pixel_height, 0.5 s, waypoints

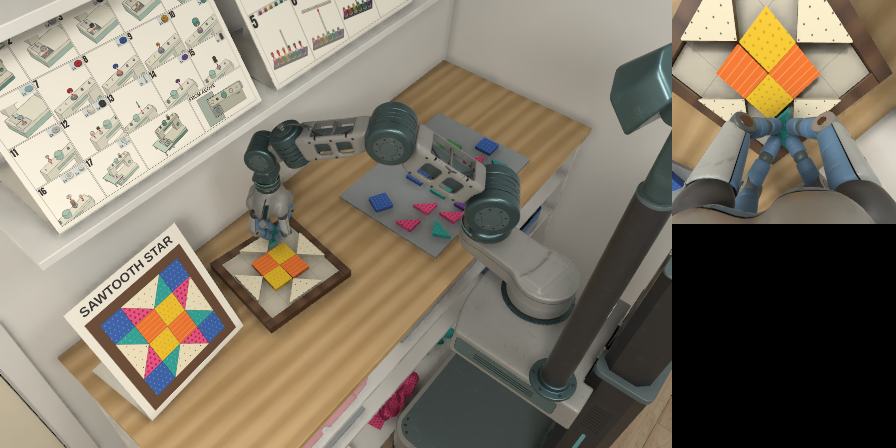R -160 1161 976, 1 100 0, -66 0 75, 15, tips 0 -18 158, 17 0 157, 0 17 158, -19 0 158. Base. Camera 1229, 0 76 65, 100 1 0

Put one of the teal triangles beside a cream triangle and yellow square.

R271230066500501501485t500505498i496500498m500493497r506500497 B500500500
